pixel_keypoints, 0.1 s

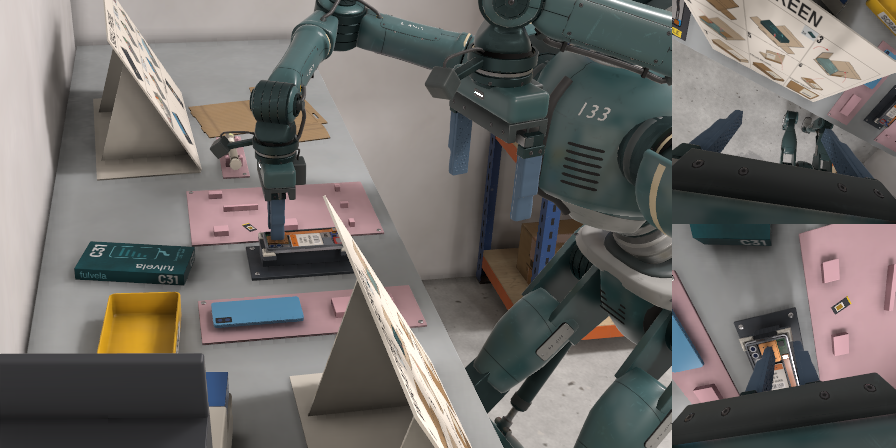R -94 4 1559, -2 88 47, -18 -47 87, 27. L 164 -42 1064, -3 88 47, -43 -43 79, 110. Base. Camera 1570, 2 -88 -47

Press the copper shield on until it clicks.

R439411503441525502438501505 L660284500618407500685479500 B500500500
